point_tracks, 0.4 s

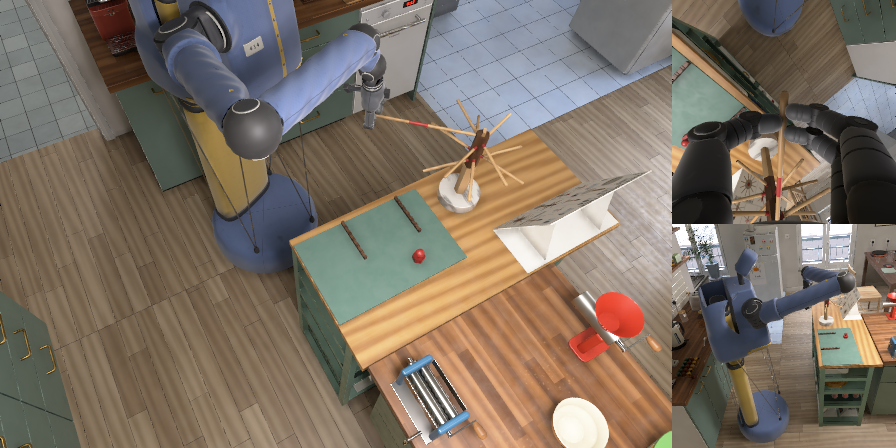R 119 -345 1587, 9 28 96, 23 -94 25, 2, tips 0 -14 159, 15 11 161, -15 11 161. Base. Camera 2419, 3 -50 -86
0: (372.0, 93.5, 1.472)
1: (371.9, 116.6, 1.584)
2: (373.4, 110.4, 1.589)
3: (0.000, -0.014, 0.159)
4: (0.015, 0.011, 0.161)
5: (-0.015, 0.011, 0.161)
base: (0.000, 0.000, 0.000)

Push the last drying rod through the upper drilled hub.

0: (374.9, 94.4, 1.472)
1: (374.8, 117.2, 1.584)
2: (376.1, 111.5, 1.589)
3: (0.000, -0.001, 0.150)
4: (0.015, 0.001, 0.156)
5: (-0.015, 0.000, 0.155)
